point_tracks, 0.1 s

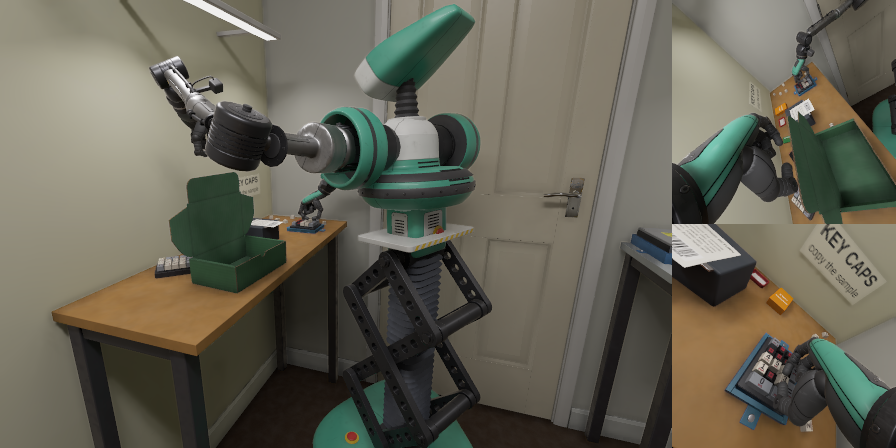R -106 -13 1435, 0 97 26, -96 -8 28, 4, tips 17 33 107, 18 59 108, 7 45 63, -10 43 56, -22 42 51. L -338 -176 914, -1 96 27, -20 26 -95, 16, tips 17 -25 107, 17 -69 108, 7 -43 74, -10 -40 66, -21 -39 60. Base. Camera 392, 0 -97 -26
0: (309.0, 191.5, 1.404)
1: (312.2, 220.2, 1.432)
2: (306.8, 219.7, 1.438)
3: (0.017, 0.033, 0.107)
4: (0.018, 0.059, 0.108)
5: (0.007, 0.045, 0.063)
6: (-0.010, 0.043, 0.056)
7: (-0.022, 0.042, 0.051)
10: (204.0, 109.6, 0.882)
11: (204.4, 157.5, 0.897)
12: (211.8, 156.5, 0.931)
13: (0.017, -0.025, 0.107)
14: (0.017, -0.069, 0.108)
15: (0.007, -0.043, 0.074)
16: (-0.010, -0.040, 0.066)
17: (-0.021, -0.039, 0.060)
base: (0.000, 0.000, 0.000)

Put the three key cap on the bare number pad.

0: (309.0, 191.5, 1.404)
1: (312.0, 220.2, 1.432)
2: (307.0, 219.8, 1.438)
3: (0.017, 0.033, 0.106)
4: (0.018, 0.058, 0.108)
7: (-0.021, 0.042, 0.051)
10: (203.9, 109.6, 0.882)
11: (204.3, 157.6, 0.897)
12: (211.7, 156.5, 0.931)
14: (0.016, -0.070, 0.107)
17: (-0.022, -0.040, 0.059)
